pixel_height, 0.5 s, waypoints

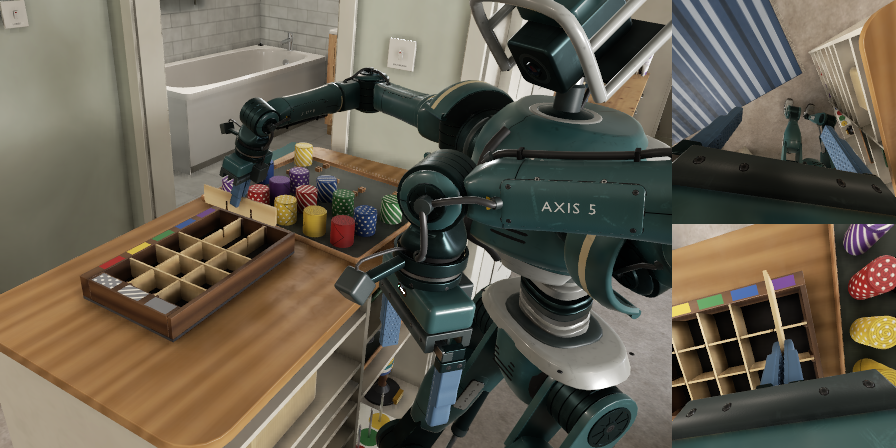R -185 537 1121, -26 95 15, 51 0 86, 3. L 104 407 455, 0 100 0, -31 0 95, 110. Base. Camera 659, 3 46 89, 100 -6 0

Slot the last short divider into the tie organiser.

R232211100500500501497 L411369252 B500500501
